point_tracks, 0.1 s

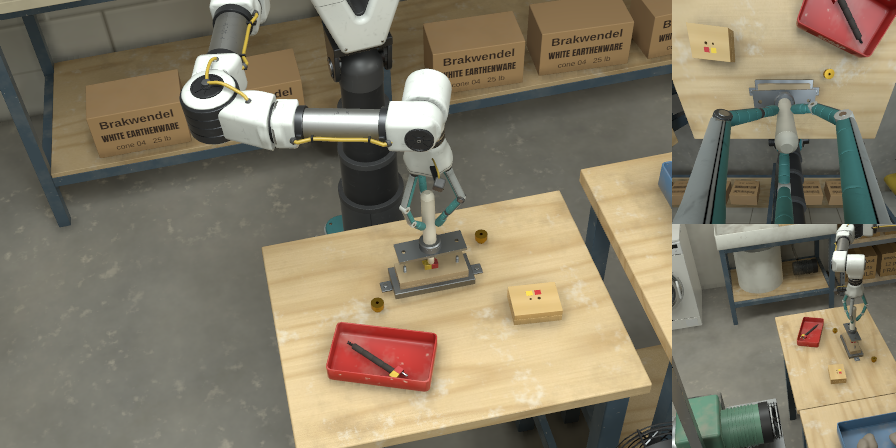R 173 -9 1828, 9 67 73, -94 -20 29, 20, tips 0 -15 199, 15 9 199, -14 9 199. Camera 1519, -8 -68 -73
0: (427.5, 172.1, 1.740)
1: (439.4, 220.5, 1.822)
2: (418.2, 216.2, 1.834)
3: (0.000, -0.015, 0.199)
4: (0.015, 0.009, 0.199)
5: (-0.014, 0.009, 0.199)

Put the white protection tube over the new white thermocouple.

0: (428.1, 183.7, 1.762)
1: (436.1, 230.3, 1.846)
2: (422.9, 227.7, 1.853)
3: (0.000, -0.008, 0.197)
4: (0.006, 0.002, 0.196)
5: (-0.005, 0.004, 0.196)
